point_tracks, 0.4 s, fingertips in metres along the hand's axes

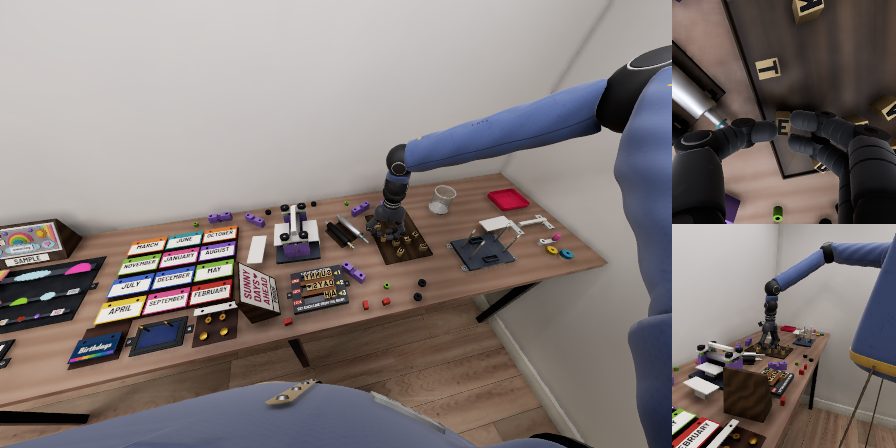R 197 48 920, 1 66 75, 100 5 -6, 12, tips 0 -19 158, 15 15 160, -15 15 160. Base. Camera 755, 0 -67 -75
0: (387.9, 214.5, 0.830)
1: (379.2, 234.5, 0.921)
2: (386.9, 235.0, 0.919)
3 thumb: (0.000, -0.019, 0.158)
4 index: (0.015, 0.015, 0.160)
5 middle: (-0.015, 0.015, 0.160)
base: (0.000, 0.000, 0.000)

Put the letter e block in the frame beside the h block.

0: (386.1, 208.4, 0.784)
1: (379.0, 229.9, 0.875)
2: (384.2, 230.8, 0.872)
3 thumb: (0.000, -0.016, 0.157)
4 index: (0.015, 0.013, 0.159)
5 middle: (-0.015, 0.013, 0.159)
